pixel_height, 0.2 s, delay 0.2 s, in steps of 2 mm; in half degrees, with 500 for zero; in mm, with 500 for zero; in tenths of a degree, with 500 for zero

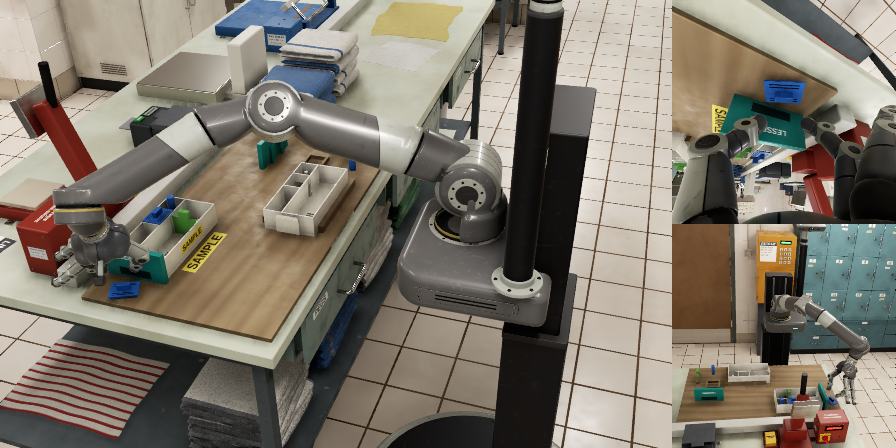R -513 976 1332, -4 87 50, -100 0 -8, 45, tips 0 -35 176, 30 122 159, 0 33 178, -30 122 159. Base. Camera 1946, -3 56 83, 100 5 0

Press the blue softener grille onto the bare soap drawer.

R117269480500500500501t500500500i500504496m500500500r500504496 B500500500
